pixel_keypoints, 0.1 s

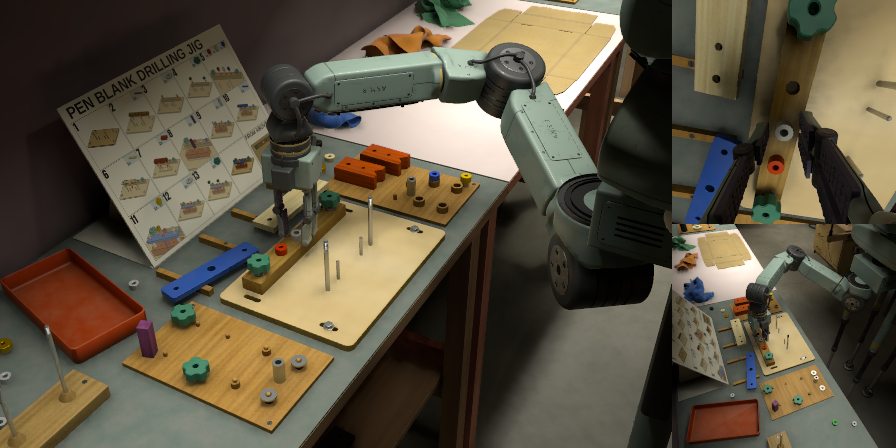R -66 6 1360, 3 83 56, 94 16 -29, 33. Base. Camera 1668, -3 -83 -56

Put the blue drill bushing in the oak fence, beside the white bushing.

R461389497
